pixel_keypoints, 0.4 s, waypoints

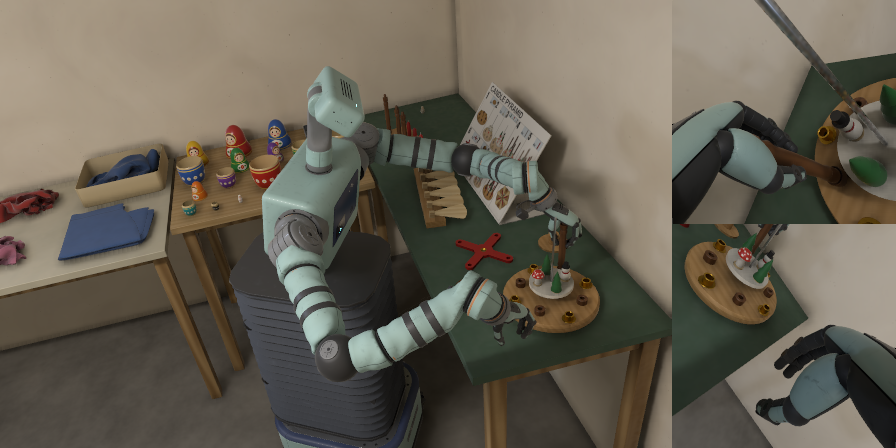R 366 234 1246, 15 81 57, 90 -35 25, 35, tips 12 15 104, 18 63 106, 4 63 105. L 562 46 1477, 15 79 59, -93 -8 35, 12, tips 12 -25 105, 18 -50 105, 3 -49 105. Base. Camera 1897, -16 -81 -57

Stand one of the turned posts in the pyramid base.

R674601500663672500682657499t500500500i500500500m500500500 L728468501716525502733528500t500505500i500495500m500494500 B500500500
